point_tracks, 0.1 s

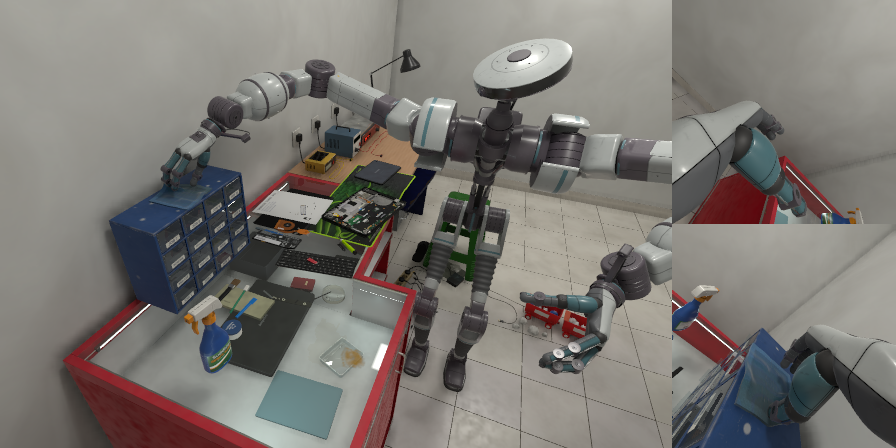R -459 -126 1166, -42 84 35, -36 20 -91, 64, tips 22 14 154, 30 98 155, 6 98 154. L 412 209 784, -99 10 12, 0 -76 65, 115, tips 22 9 153, 30 -126 155, 6 -125 155. Camera 893, 2 -83 -56
0: (194.2, 144.9, 1.125)
1: (192.4, 179.8, 1.205)
2: (172.2, 182.5, 1.128)
3: (0.022, 0.014, 0.154)
4: (0.030, 0.098, 0.155)
5: (0.006, 0.098, 0.154)
10: (602.1, 322.0, 0.769)
11: (528.0, 296.7, 0.828)
12: (550.6, 358.9, 0.740)
13: (0.022, 0.009, 0.153)
14: (0.030, -0.126, 0.155)
15: (0.006, -0.125, 0.155)

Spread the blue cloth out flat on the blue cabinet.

0: (184.9, 141.2, 1.121)
1: (183.8, 176.5, 1.202)
2: (162.3, 179.0, 1.123)
3: (0.023, 0.011, 0.153)
4: (0.030, 0.099, 0.154)
10: (601.8, 321.7, 0.769)
11: (527.7, 296.5, 0.828)
12: (550.3, 358.6, 0.740)
